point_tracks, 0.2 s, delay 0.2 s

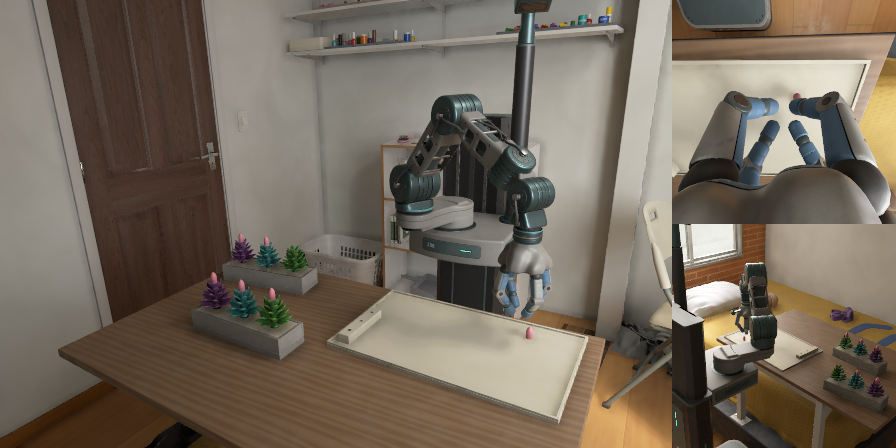R 419 186 1079, 3 95 31, 17 30 -94, 26, tips 0 -23 157, 23 0 157, 0 22 157, -22 0 158. Base. Camera 601, -4 -95 -30
0: (524.3, 255.9, 1.042)
1: (514.3, 300.6, 1.101)
2: (525.2, 309.9, 1.057)
3: (0.000, -0.023, 0.157)
4: (0.023, 0.000, 0.157)
5: (0.000, 0.022, 0.157)
6: (-0.022, 0.000, 0.158)
base: (0.000, 0.000, 0.000)

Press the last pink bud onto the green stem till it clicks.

0: (534.2, 267.9, 1.038)
1: (524.2, 312.3, 1.095)
2: (535.5, 321.9, 1.052)
5: (0.000, 0.022, 0.158)
